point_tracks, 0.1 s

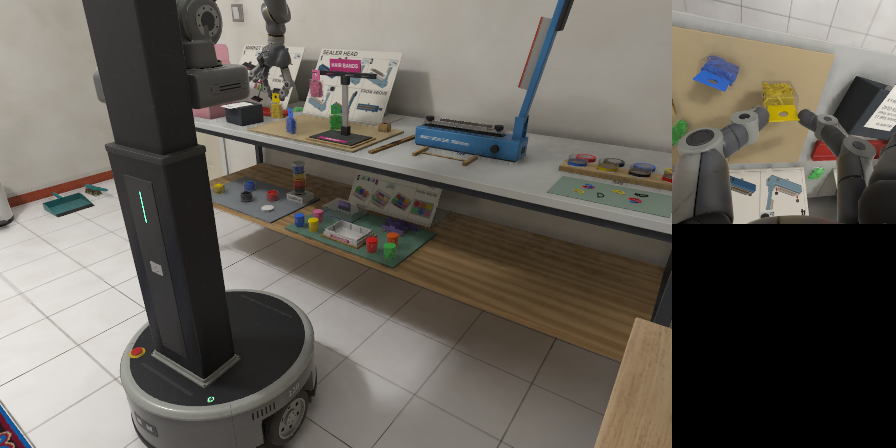R -225 -490 1685, -8 82 56, -84 -36 40, 32, tips 0 -29 176, 30 127 155, 0 26 179, -30 126 155. Base. Camera 1211, -2 -90 -43
0: (275.0, 58.8, 1.618)
1: (280.3, 93.5, 1.675)
2: (269.4, 90.2, 1.696)
3: (0.000, -0.029, 0.176)
4: (0.030, 0.127, 0.155)
5: (0.000, 0.026, 0.179)
6: (-0.030, 0.126, 0.155)
base: (0.000, 0.000, 0.000)

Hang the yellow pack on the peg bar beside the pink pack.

0: (277.6, 43.9, 1.579)
1: (281.3, 79.5, 1.638)
2: (273.4, 77.2, 1.653)
3: (0.000, -0.023, 0.174)
5: (0.000, 0.018, 0.177)
